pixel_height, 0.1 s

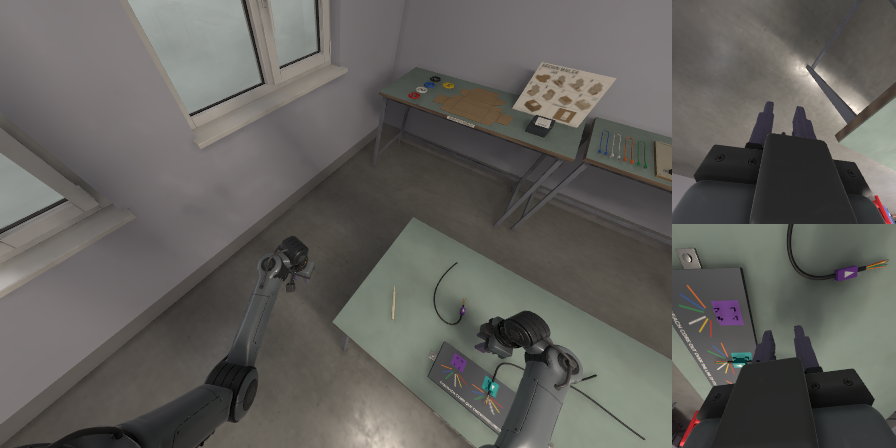R 471 810 114, 0 100 0, 50 0 86, 30. L -126 799 330, 0 100 0, 95 0 -32, 30. Base. Camera 867, 0 81 59, 100 0 0

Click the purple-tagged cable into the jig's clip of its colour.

R478333056500460500500 L301276068
